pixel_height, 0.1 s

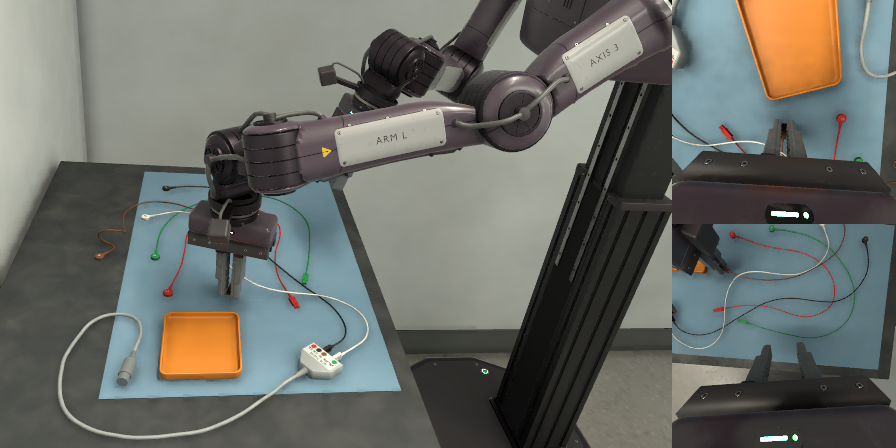R 55 433 918, -32 94 -7, -33 -5 94, 35. L -81 540 733, 0 100 0, -99 0 17, 8. Camera 566, 7 49 87, 99 -13 0

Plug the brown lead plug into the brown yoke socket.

R330174137498491515500 L230285037500504502492
